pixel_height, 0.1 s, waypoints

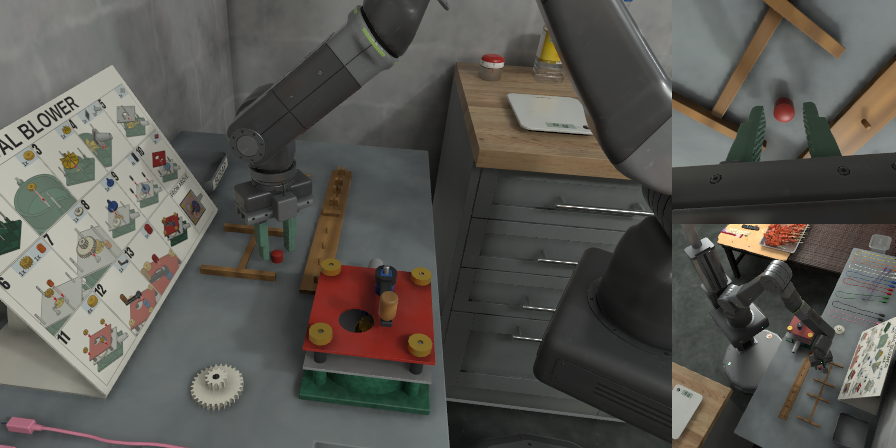R -80 487 659, 1 100 0, 84 -1 54, 34. Base. Camera 514, 2 55 83, 100 -3 0

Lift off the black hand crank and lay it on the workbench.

R275215086500467501500 B501500500
